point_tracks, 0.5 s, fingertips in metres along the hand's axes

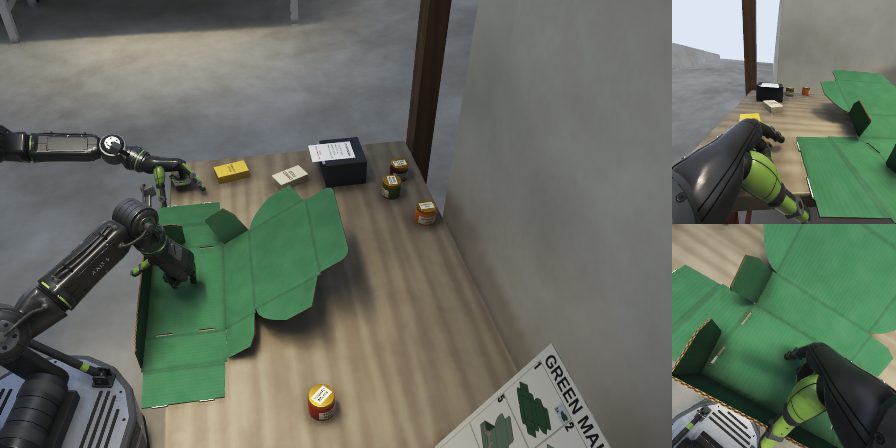R -368 117 1295, -44 60 67, 89 21 40, 78, tips 13 -20 119, 22 107 124, 5 40 64, -9 37 59, -21 38 54. L -392 -76 1549, 49 87 2, -87 49 -11, 68, tips 15 16 122, 17 -94 127, 6 -40 64, -9 -38 58, -21 -37 55. Base. Camera 989, 1 -75 -67
0: (180.4, 245.0, 1.214)
1: (142.8, 272.7, 1.275)
2: (188.3, 280.3, 1.314)
3 thumb: (0.013, -0.020, 0.119)
4 index: (0.022, 0.107, 0.124)
5 middle: (0.005, 0.040, 0.064)
6 ring: (-0.009, 0.037, 0.059)
7 little: (-0.021, 0.038, 0.054)
10: (161.8, 153.4, 1.547)
11: (169.2, 201.9, 1.544)
12: (199.6, 185.6, 1.554)
13 thumb: (0.015, 0.016, 0.122)
14 index: (0.017, -0.094, 0.127)
15 middle: (0.006, -0.040, 0.064)
16 ring: (-0.009, -0.038, 0.058)
17 little: (-0.021, -0.037, 0.055)
base: (0.000, 0.000, 0.000)

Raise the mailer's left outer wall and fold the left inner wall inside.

0: (181.9, 249.5, 1.220)
1: (146.0, 276.8, 1.282)
2: (185.1, 284.4, 1.317)
3 thumb: (0.013, -0.015, 0.121)
4 index: (0.023, 0.112, 0.122)
6 ring: (-0.010, 0.037, 0.059)
7 little: (-0.020, 0.037, 0.055)
10: (156.3, 160.9, 1.523)
11: (169.5, 209.1, 1.523)
12: (198.5, 189.8, 1.545)
13 thumb: (0.015, 0.016, 0.121)
16 ring: (-0.009, -0.038, 0.059)
17 little: (-0.020, -0.037, 0.054)
